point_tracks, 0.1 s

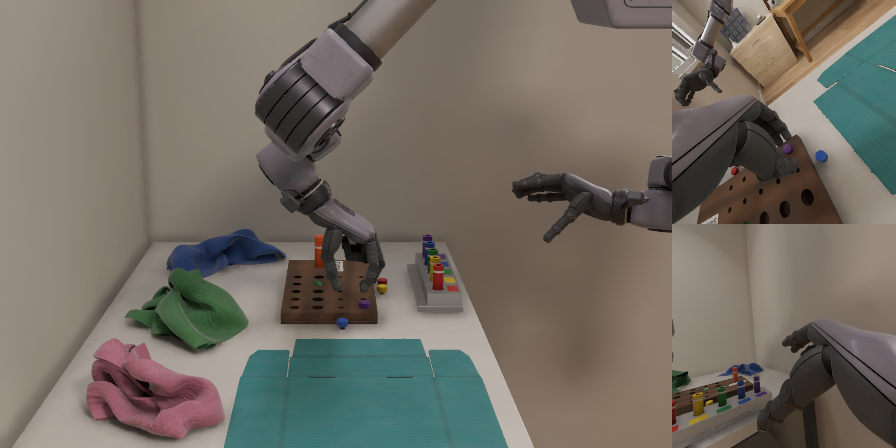R 360 -23 1667, -89 44 5, -36 -78 52, 96, tips 15 -12 123, 26 105 124, 5 106 125, -16 106 122, -40 102 103. L 24 94 1473, 0 97 26, -100 0 -1, 27, tips 15 -26 125, 22 -68 125, 5 -68 126, -11 -40 66, -27 -37 59. Base. Camera 533, 0 -97 -25
0: (593.3, 180.7, 1.661)
1: (548.5, 235.3, 1.637)
2: (518.6, 186.0, 1.697)
3: (0.015, -0.012, 0.123)
4: (0.026, 0.105, 0.124)
5: (0.005, 0.106, 0.125)
6: (-0.016, 0.106, 0.122)
7: (-0.040, 0.102, 0.103)
10: (350.3, 209.0, 1.442)
11: (335.2, 281.6, 1.473)
12: (364.7, 281.6, 1.473)
13: (0.015, -0.026, 0.125)
14: (0.022, -0.068, 0.125)
15: (0.005, -0.068, 0.126)
16: (-0.011, -0.040, 0.066)
17: (-0.027, -0.037, 0.059)
base: (0.000, 0.000, 0.000)

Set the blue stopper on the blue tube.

0: (593.5, 180.8, 1.661)
1: (548.6, 235.3, 1.637)
2: (518.7, 186.0, 1.697)
10: (340.6, 217.4, 1.419)
11: (325.3, 290.8, 1.450)
12: (355.5, 291.1, 1.449)
13: (0.015, -0.025, 0.125)
15: (0.005, -0.068, 0.125)
16: (-0.011, -0.040, 0.065)
